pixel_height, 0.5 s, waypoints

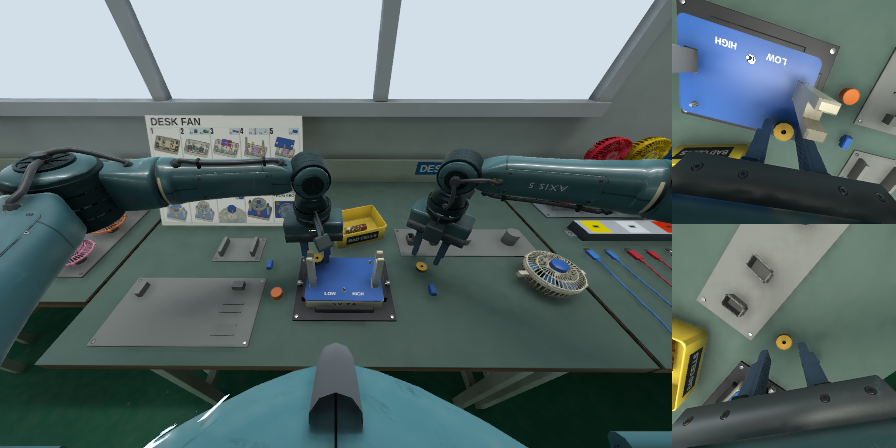R 206 391 333, 0 100 0, 81 -1 -58, 39. L -43 393 325, 0 100 0, -100 0 -4, 33. Base. Head 0 42. Camera 449, 0 67 74, 100 0 0

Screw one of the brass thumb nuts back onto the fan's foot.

R425253058 L316256056500371500501 B500500500 E500500
